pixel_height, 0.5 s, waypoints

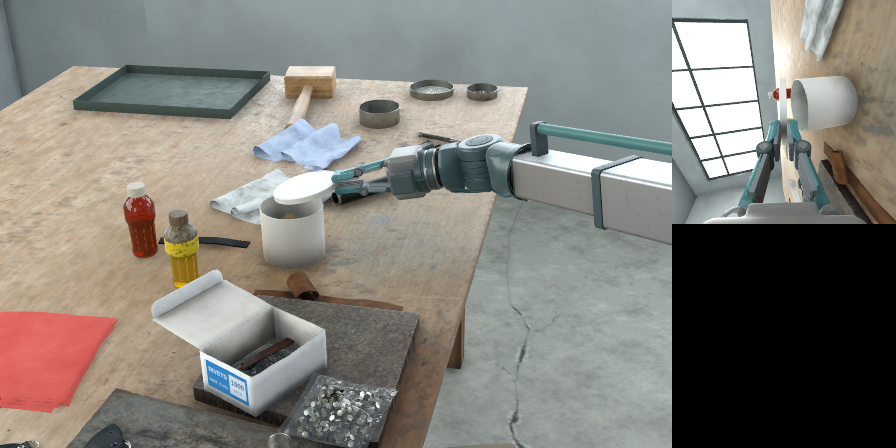R -15 642 1420, -94 22 26, 21 98 -6, 8. Camera 780, -2 45 89, 100 4 0

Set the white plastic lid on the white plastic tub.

R324180138500500500492
